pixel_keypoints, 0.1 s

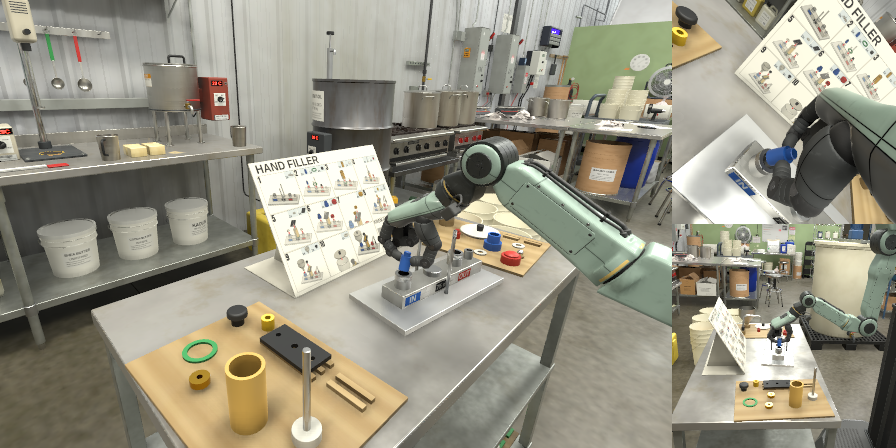R 142 78 764, 2 89 45, -75 -28 59, 8, tips 22 37 129, 24 72 130, 8 54 76, -14 51 67. Base. Camera 437, 3 -93 -36

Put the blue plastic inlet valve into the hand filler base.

R573479506573562505564557500t500505498i501494498m500499501r500500500 B500500500
